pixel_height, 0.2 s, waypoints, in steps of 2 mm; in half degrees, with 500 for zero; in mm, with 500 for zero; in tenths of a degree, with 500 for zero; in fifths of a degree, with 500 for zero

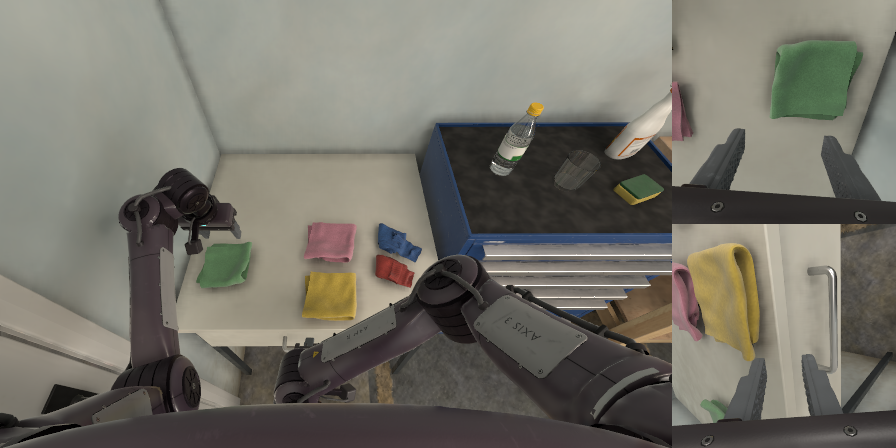R -61 777 188, 0 74 67, -1 67 -74, 30. L -277 637 425, 0 98 21, -100 0 1, 66. Base. Head 0 54. Camera 1638, 0 81 58, 100 0 0

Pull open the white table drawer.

R309351420 L223237491500500500500 B500500500
